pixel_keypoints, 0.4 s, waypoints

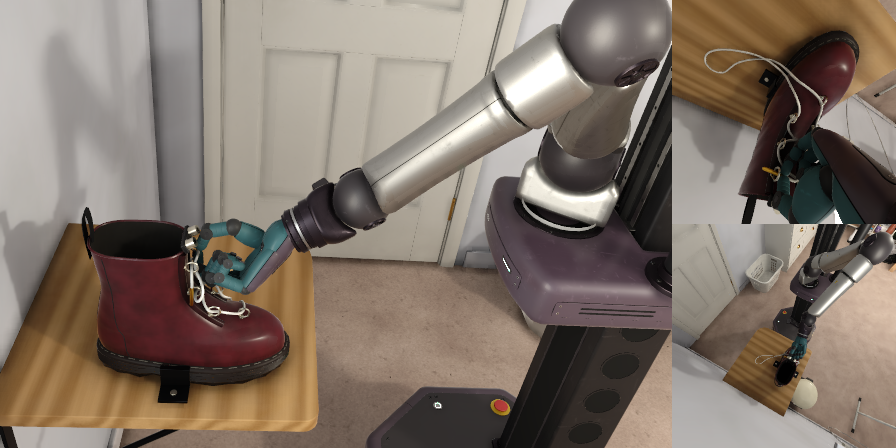R -191 35 865, -98 -15 -15, -20 92 34, 0, tips 18 37 106, 19 52 108, 7 45 64, -10 42 57, -21 41 52. Base. Camera 748, 11 -80 -59

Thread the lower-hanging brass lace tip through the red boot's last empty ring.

R444559500355526499353552501t500495501i499509500m500498509r500498505l500498505 B500500500
